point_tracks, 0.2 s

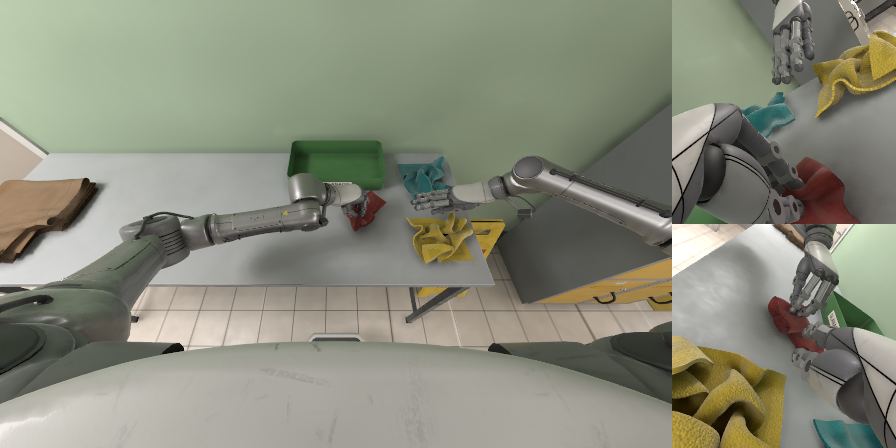R 350 -21 712, -11 52 85, -97 -24 2, 39, tips 30 105 101, 29 155 105, 5 166 110, -19 157 106. L 75 -38 744, 28 42 86, -88 47 6, 2, tips 17 -39 135, 26 -56 136, 6 -59 136, -12 -52 131. Base. Head 0 57. Camera 1454, 0 -54 -84
0: (468.3, 192.3, 0.611)
1: (454.2, 218.6, 0.711)
2: (435.9, 214.2, 0.713)
3: (0.030, 0.105, 0.101)
4: (0.029, 0.155, 0.105)
5: (0.005, 0.166, 0.110)
6: (-0.019, 0.157, 0.106)
10: (349.6, 192.1, 0.640)
11: (354.5, 213.1, 0.745)
12: (360.5, 210.0, 0.743)
13: (0.017, -0.039, 0.135)
14: (0.026, -0.056, 0.136)
15: (0.006, -0.059, 0.136)
16: (-0.012, -0.052, 0.131)
base: (0.000, 0.000, 0.000)
head: (0.001, 0.999)

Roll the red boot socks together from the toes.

0: (468.2, 192.3, 0.611)
1: (454.1, 218.6, 0.712)
2: (435.9, 214.2, 0.713)
3: (0.030, 0.104, 0.102)
5: (0.005, 0.165, 0.111)
10: (356.8, 187.1, 0.633)
11: (357.9, 210.2, 0.737)
12: (363.3, 207.5, 0.738)
13: (0.018, -0.054, 0.131)
14: (0.023, -0.046, 0.132)
15: (0.007, -0.054, 0.133)
16: (-0.012, -0.050, 0.130)
head: (0.002, 0.998)
